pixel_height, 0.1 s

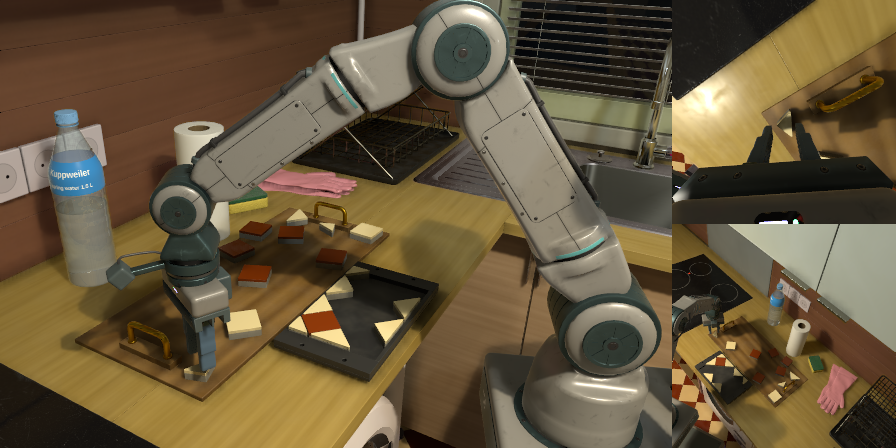R -172 507 659, 0 100 1, -56 0 83, 32. Base. Camera 559, 1 43 90, 100 -2 0

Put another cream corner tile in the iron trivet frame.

R201355045500500500500 B500500500
